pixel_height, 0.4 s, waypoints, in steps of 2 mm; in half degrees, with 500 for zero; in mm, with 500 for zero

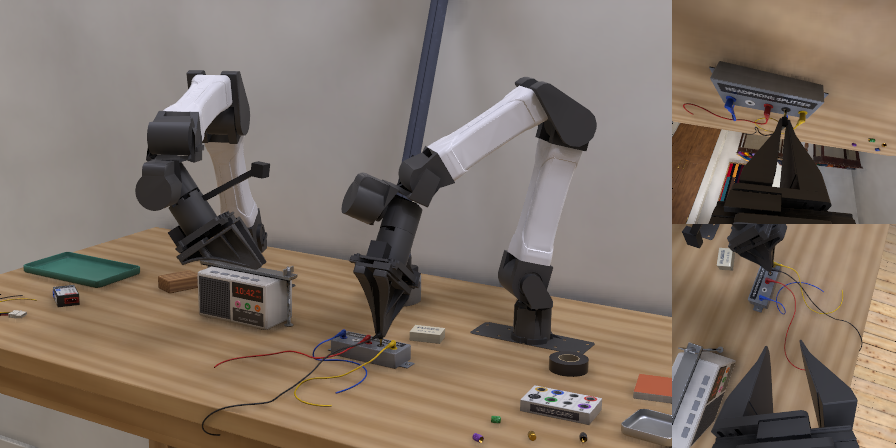R -123 477 1683, 55 82 -17, -9 -14 -99, 40. L 72 584 1666, -29 82 -50, 86 -1 -51, 7. Camera 1438, 0 24 97, 100 0 0

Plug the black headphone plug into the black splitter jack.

R256259480500499500500 L381331424500501500493
